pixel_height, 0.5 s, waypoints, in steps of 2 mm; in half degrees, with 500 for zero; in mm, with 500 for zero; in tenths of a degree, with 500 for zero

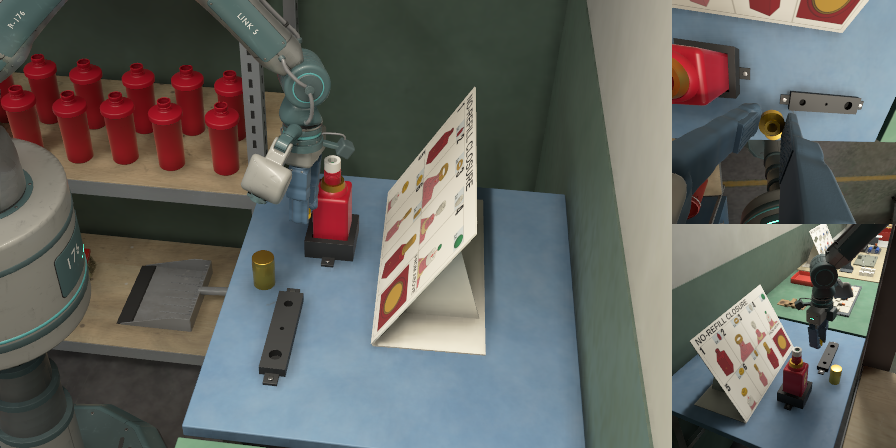R -60 988 1211, -4 99 -14, -31 -14 -94, 27. Base. Camera 1955, 0 64 77, 100 0 0

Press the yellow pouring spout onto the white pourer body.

R315153519499500501494 B500500500
